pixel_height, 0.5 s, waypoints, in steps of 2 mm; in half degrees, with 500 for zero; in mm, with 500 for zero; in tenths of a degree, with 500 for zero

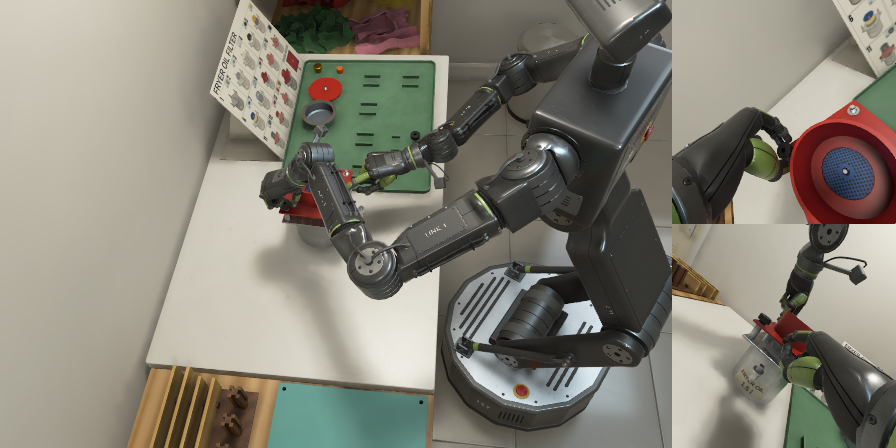R -46 1213 933, -57 82 -11, -80 -58 -13, 0, tips 33 78 94, 30 110 121, 6 40 64, -10 38 58, -22 38 55. L -231 1161 879, 1 100 0, 97 -1 -25, 22, tips 16 -30 124, 23 -65 125, 6 -68 125, -10 -40 66, -22 -39 59. Base. Camera 2087, -8 82 57, 100 9 0

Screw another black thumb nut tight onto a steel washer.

R363193436501500499500t501500500i499491503m500499500r500500501l500500500 L284202463501598500481t502474490i498512496m500514495r500500495l501499496 B500500500
